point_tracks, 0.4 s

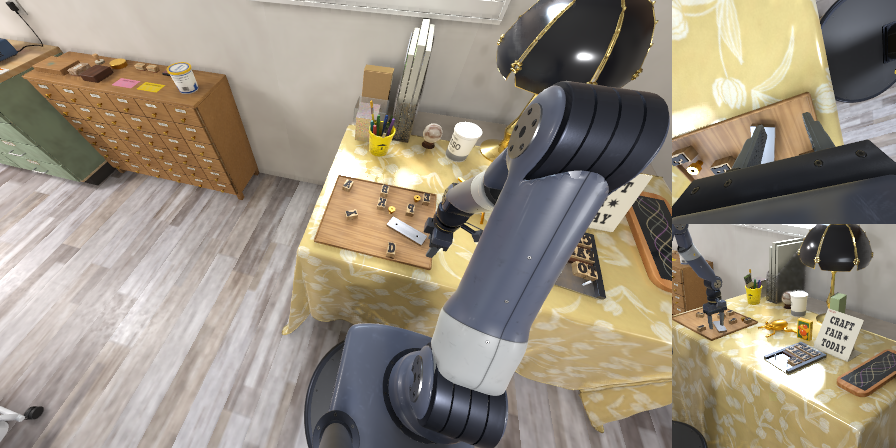R 293 65 779, 1 55 84, -31 79 -52, 54. Base. Camera 751, 0 -56 -83
0: (444.4, 222.9, 0.678)
1: (431.9, 234.5, 0.798)
2: (429.0, 254.7, 0.760)
base: (0.000, 0.000, 0.000)

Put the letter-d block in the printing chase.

0: (409.3, 219.2, 0.685)
1: (401.7, 231.3, 0.805)
2: (397.6, 251.1, 0.766)
